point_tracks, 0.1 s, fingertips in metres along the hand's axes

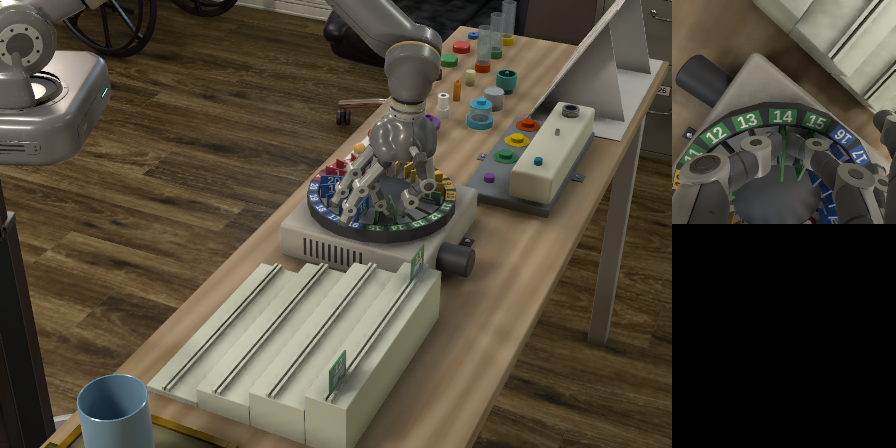R 103 -32 1854, -8 85 52, -98 3 -20, 0, tips 0 -12 175, 30 95 176, 0 9 178, -30 99 175. Base. Camera 1104, 0 -84 -54
0: (401.9, 142.7, 1.792)
1: (400.0, 204.2, 1.856)
2: (388.8, 204.5, 1.852)
3 thumb: (0.000, -0.012, 0.175)
4 index: (0.030, 0.095, 0.176)
5 middle: (0.000, 0.009, 0.178)
6 ring: (-0.030, 0.099, 0.175)
base: (0.000, 0.000, 0.000)

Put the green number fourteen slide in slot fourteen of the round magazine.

0: (401.9, 142.6, 1.792)
1: (400.0, 204.1, 1.856)
2: (388.8, 204.4, 1.852)
